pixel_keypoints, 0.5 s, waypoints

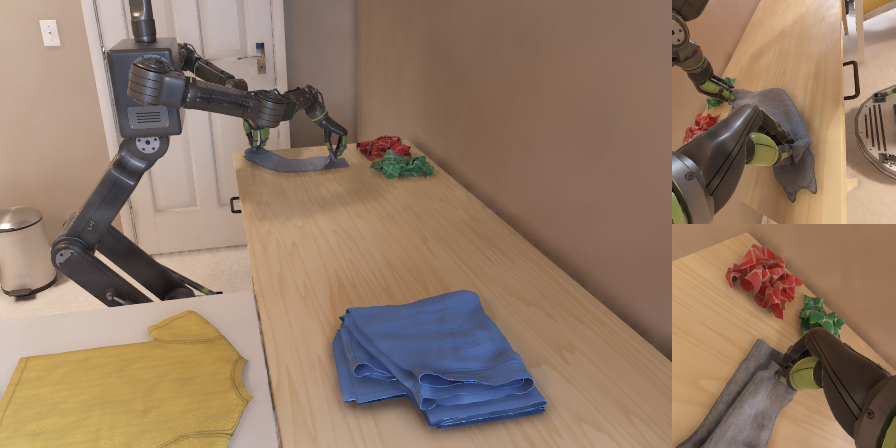R -6 -244 1991, -5 92 40, 98 -4 20, 0, tips 14 40 125, 20 53 126, 4 50 127, -13 47 122, -28 49 109. L -290 -273 2063, 1 91 40, -71 -28 64, 0, tips 14 -41 125, 22 -52 126, 3 -51 125, -12 -47 122, -27 -49 110. Base. Camera 1423, -2 -91 -41

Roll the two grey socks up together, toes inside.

R501349515497399515502399515t506538479i499478490m502486493r500501500l500500500 L419342515420390514423392514t506463480i497522490m502510495r500499500l500500500 B500500500
